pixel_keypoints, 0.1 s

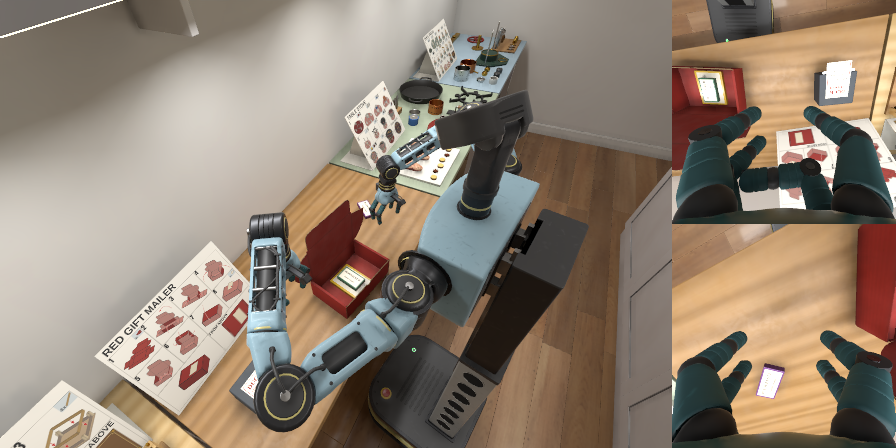R 194 -41 1304, 7 69 72, -80 47 -38, 76, tips 19 -46 131, 19 46 131, -19 46 131, -19 -46 131. L -119 162 832, 7 68 73, -63 59 -50, 43, tips 19 28 132, 19 -31 131, -19 -28 131, -19 -27 85. Base. Camera 1059, -7 -68 -73

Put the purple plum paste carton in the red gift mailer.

R540439546551466541529481546t500500500i500500500m500501500r500500500 L443552500443609500461582500i500500500m500500500r500500500 B500500500
